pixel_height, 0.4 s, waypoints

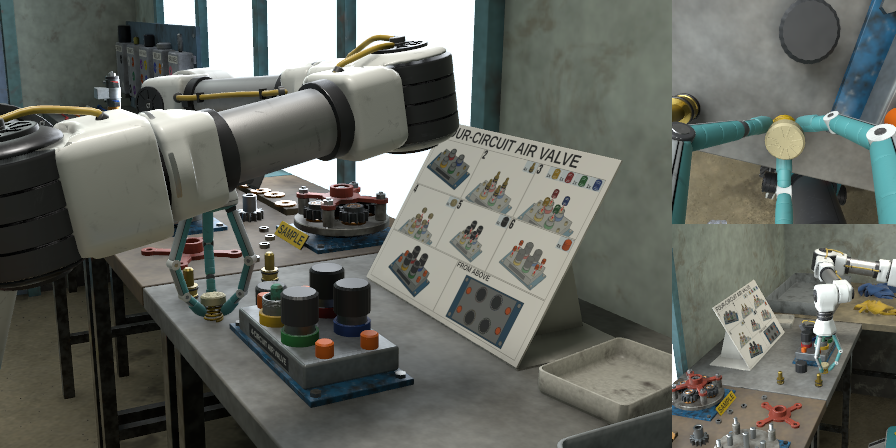R -174 411 1125, 0 100 0, 20 0 -98, 24, tips 0 -18 199, 16 10 199, -16 9 198. Camera 433, 0 25 97, 100 0 0

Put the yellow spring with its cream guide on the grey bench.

R212304022500500500507t500496500i504502500m497502500
